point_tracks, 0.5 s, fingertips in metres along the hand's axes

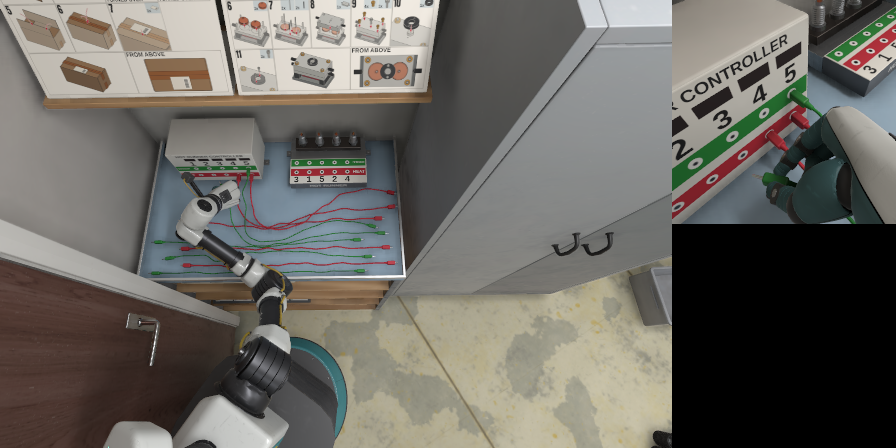R -380 -122 1231, -40 -17 90, 85 -44 29, 0, tips 16 38 124, 16 58 125, 7 44 65, -10 41 58, -21 40 52. Base. Camera 2094, -1 -34 -94
0: (226.5, 189.7, 1.123)
1: (218.9, 187.9, 1.228)
2: (224.5, 185.4, 1.234)
3 thumb: (0.016, 0.038, 0.124)
4 index: (0.016, 0.058, 0.125)
5 middle: (0.007, 0.044, 0.065)
6 ring: (-0.010, 0.041, 0.058)
7 little: (-0.021, 0.040, 0.052)
base: (0.000, 0.000, 0.000)

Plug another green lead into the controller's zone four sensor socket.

0: (228.7, 190.2, 1.123)
1: (230.1, 179.0, 1.231)
2: (236.2, 178.8, 1.233)
3 thumb: (0.020, 0.064, 0.112)
4 index: (0.021, 0.032, 0.112)
5 middle: (0.007, 0.045, 0.063)
6 ring: (-0.010, 0.042, 0.056)
7 little: (-0.022, 0.042, 0.050)
